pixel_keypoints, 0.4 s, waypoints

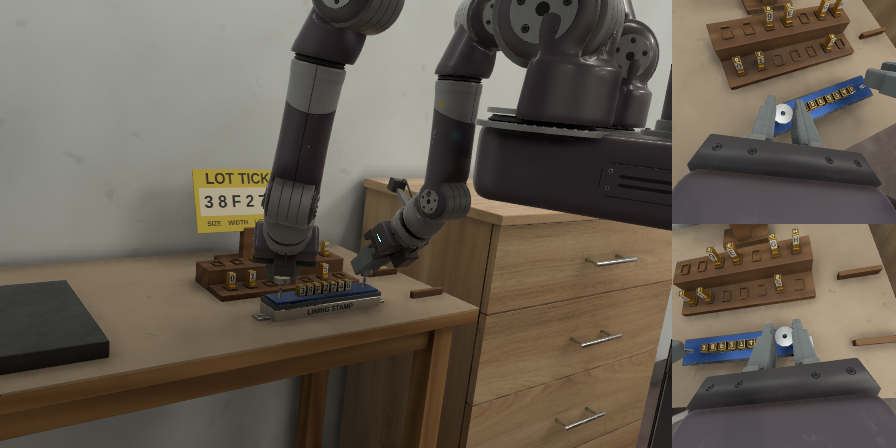R 54 73 1093, -51 49 71, 79 -6 61, 25. L -88 78 994, -13 49 86, 99 8 10, 25. Base. Camera 1147, 10 -97 -21

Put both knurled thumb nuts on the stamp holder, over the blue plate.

R567519502520567504536564499 L450527502456577501434575502 B500500500
